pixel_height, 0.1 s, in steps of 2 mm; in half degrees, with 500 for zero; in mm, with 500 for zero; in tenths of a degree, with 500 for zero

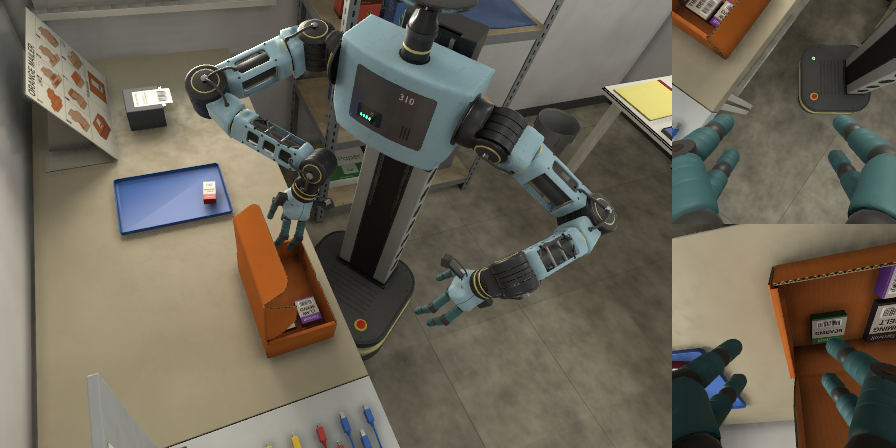R -21 910 684, -33 94 -9, 23 -1 -97, 74, tips 19 -45 131, 19 45 131, -19 45 131, -19 -45 131. L 336 866 493, -35 91 24, 55 0 83, 87, tips 19 51 132, 19 -52 131, -19 -52 131, -19 52 131. Base. Camera 1794, 10 78 62, 99 -13 0

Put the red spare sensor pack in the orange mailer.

R269210443502513500501t500499500i500500500m500499500r500501500 L436298464500500500499t500500500i500500500m500500500r500500500 B500500500
